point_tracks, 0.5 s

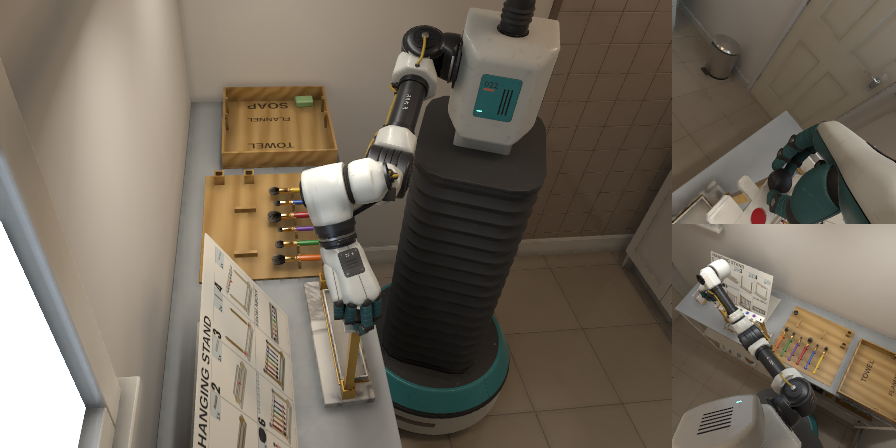R 35 151 959, -5 73 68, 44 63 -64, 20, tips 15 29 124, 24 63 125, 6 65 125, -10 40 65, -21 39 59. Base. Camera 1016, 6 -73 -68
0: (362.2, 264.9, 0.877)
1: (350.8, 305.6, 0.972)
2: (362.3, 323.4, 0.946)
3: (0.015, 0.029, 0.124)
4: (0.024, 0.063, 0.125)
5: (0.006, 0.065, 0.125)
6: (-0.010, 0.040, 0.065)
7: (-0.021, 0.039, 0.059)
base: (0.000, 0.000, 0.000)

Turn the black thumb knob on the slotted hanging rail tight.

0: (362.1, 265.2, 0.877)
1: (354.0, 309.1, 0.967)
2: (358.1, 320.6, 0.950)
3: (0.019, 0.061, 0.111)
4: (0.022, 0.048, 0.119)
5: (0.006, 0.048, 0.118)
6: (-0.010, 0.040, 0.059)
7: (-0.021, 0.040, 0.054)
